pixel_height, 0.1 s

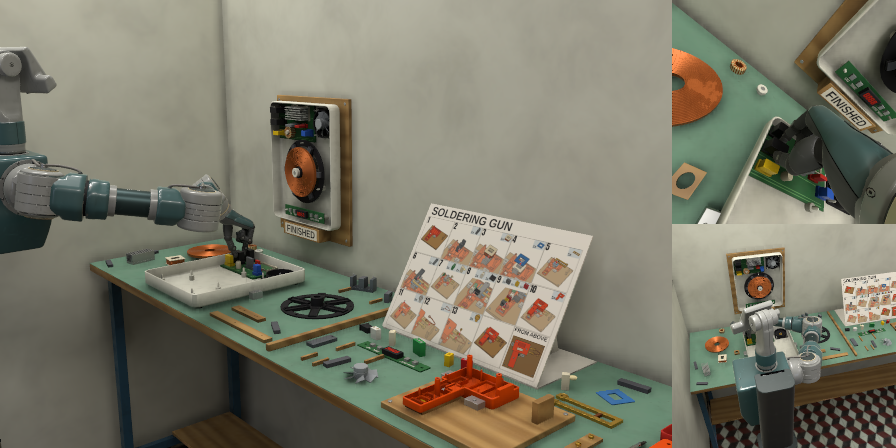R -284 555 2096, 2 100 2, 78 -3 63, 3, tips 16 34 124, 16 60 126, 7 45 63, -10 43 56, -22 41 51. Base. Camera 605, 0 22 98, 100 1 0

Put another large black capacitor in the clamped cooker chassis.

R238250054500500500497t501515495i503484494m500500500r500500500l500500501 B500500500
